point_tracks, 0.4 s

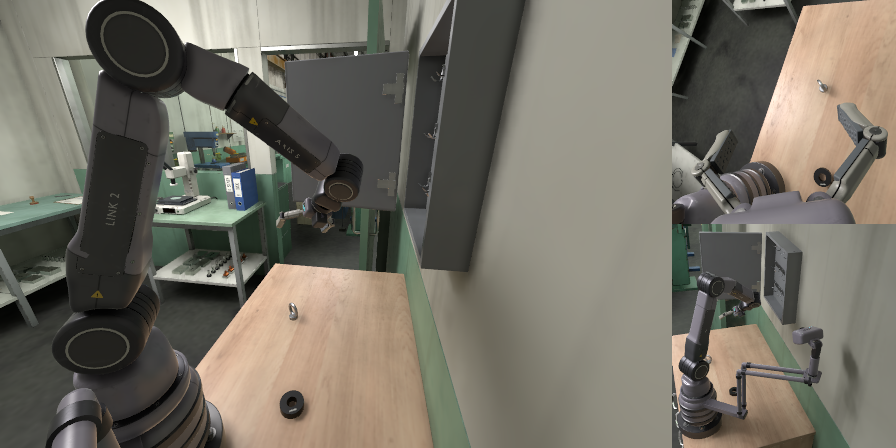R -77 8 573, -45 42 79, 89 11 45, 92. Camera 607, 0 -94 -35
0: (322.9, 200.5, 0.479)
1: (276.1, 223.8, 0.548)
2: (323.3, 229.0, 0.599)

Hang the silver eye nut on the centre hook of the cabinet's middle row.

0: (331.6, 223.6, 0.551)
1: (281.2, 244.7, 0.589)
2: (318.1, 243.0, 0.668)
